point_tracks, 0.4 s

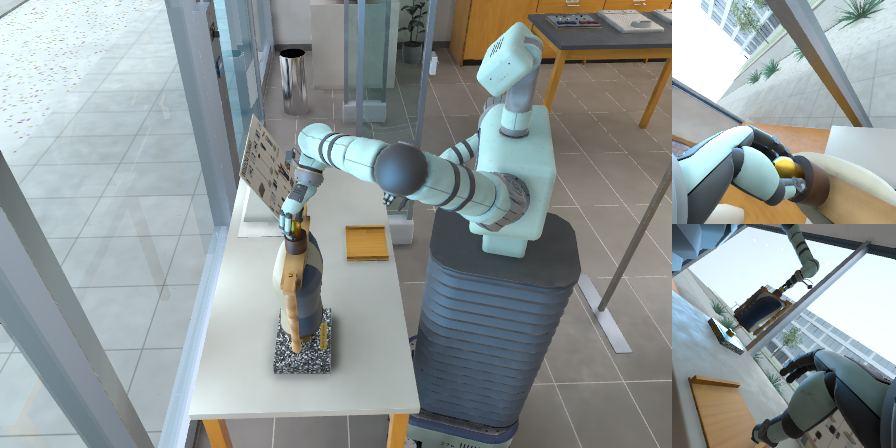R 197 -64 1669, -52 83 21, -64 -21 -74, 64, tips 13 1 105, 20 78 105, 5 78 105. L -95 14 1116, 1 77 64, 48 -56 67, 19, tips 16 -22 105, 20 -54 105, 4 -54 106. Base. Camera 1142, -1 -77 -64
0: (412.4, 174.2, 1.643)
1: (399.5, 207.0, 1.700)
2: (386.0, 201.2, 1.637)
3: (0.013, 0.001, 0.105)
4: (0.020, 0.078, 0.105)
5: (0.005, 0.078, 0.105)
10: (289.7, 185.9, 1.039)
11: (298.0, 224.3, 1.129)
12: (288.7, 234.1, 1.103)
13: (0.016, -0.022, 0.105)
14: (0.020, -0.054, 0.105)
15: (0.004, -0.054, 0.106)
base: (0.000, 0.000, 0.000)

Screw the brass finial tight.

0: (412.4, 174.2, 1.643)
1: (399.5, 207.0, 1.700)
2: (385.9, 201.2, 1.637)
10: (289.7, 185.8, 1.039)
11: (299.7, 222.4, 1.134)
12: (286.9, 235.8, 1.098)
13: (0.014, -0.013, 0.105)
14: (0.020, -0.064, 0.106)
15: (0.004, -0.065, 0.106)
